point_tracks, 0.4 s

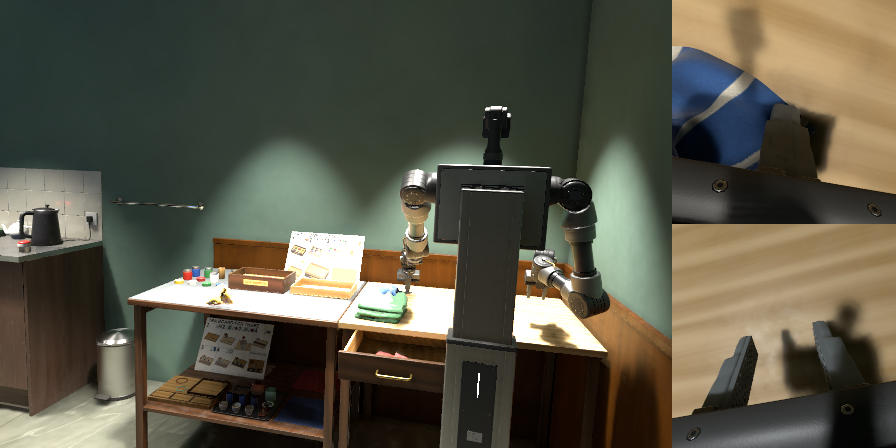R 852 305 1981, 9 83 55, 97 6 -24, 48. L 369 345 2398, 3 88 48, 99 6 -16, 0. Base. Camera 1423, 3 -99 -12
0: (539.3, 273.0, 1.914)
1: (526.4, 293.8, 1.989)
2: (543.5, 295.4, 1.972)
10: (407.7, 270.6, 2.341)
11: (408.5, 290.0, 2.397)
12: (404.6, 289.7, 2.400)
base: (0.000, 0.000, 0.000)

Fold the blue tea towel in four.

0: (539.4, 273.0, 1.914)
1: (526.4, 293.8, 1.989)
2: (543.6, 295.4, 1.972)
10: (417.9, 273.0, 2.308)
11: (419.1, 292.8, 2.362)
12: (414.4, 292.2, 2.368)
base: (0.000, 0.000, -0.001)
